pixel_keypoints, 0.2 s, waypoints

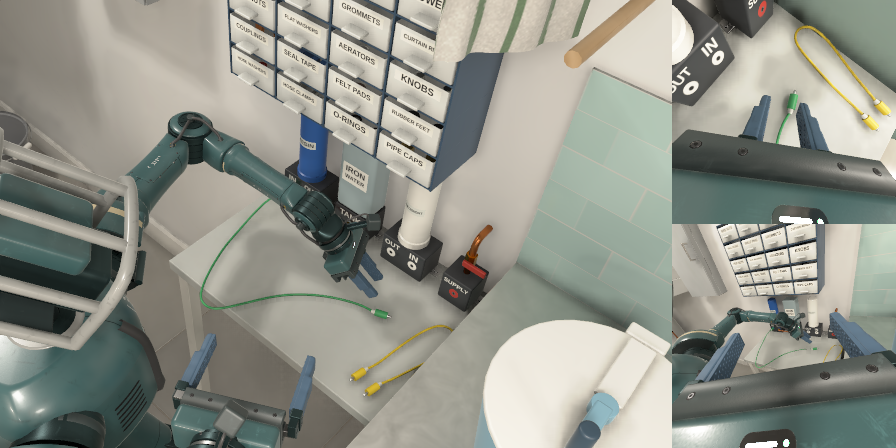R -90 155 807, 23 -64 73, 97 19 -14, 110. L 74 118 1385, 56 68 48, -27 69 -67, 34. Base. Camera 1149, 7 -69 -72

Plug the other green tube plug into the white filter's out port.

R386832500 L511543499540620497547590497 B500500500
